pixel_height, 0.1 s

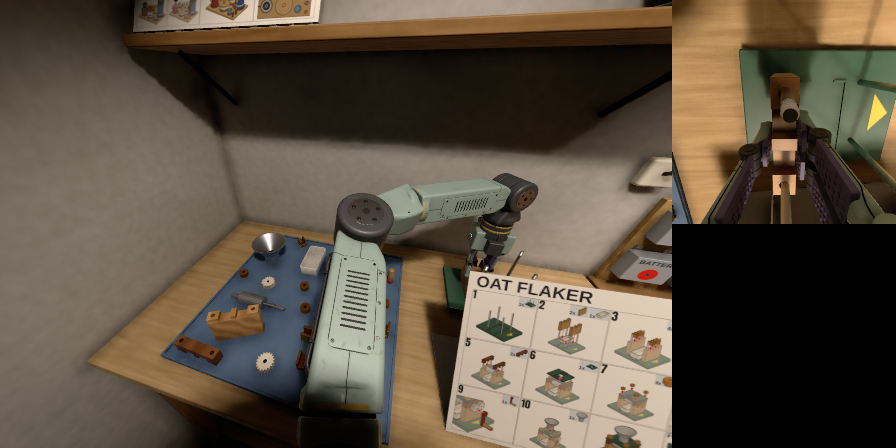R 389 462 448, 2 100 0, 96 -2 -29, 21. Base. Camera 549, 0 56 83, 100 0 0

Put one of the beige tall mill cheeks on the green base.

R462268087500499502490 B500500499
